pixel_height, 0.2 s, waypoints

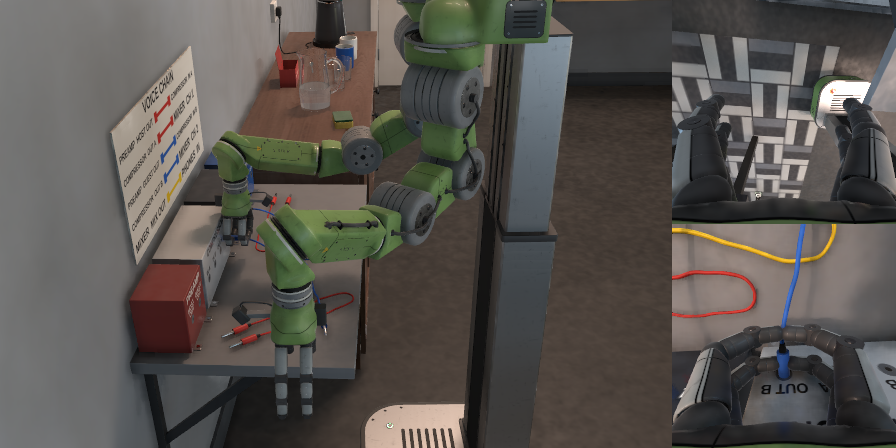R -268 911 1565, -2 100 0, -10 0 -99, 0, tips 19 -7 130, 18 5 130, -18 10 129, -18 -12 129. L -81 751 867, 0 100 0, 1 0 100, 126, tips 18 74 147, 18 -74 147, -18 -74 147, -18 74 147. Base. Camera 962, -1 48 88, 100 3 0

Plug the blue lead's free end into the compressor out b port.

R238240052500500501500t500517487i500475480m500477483r500525483 L296376210500500499500 B500500500
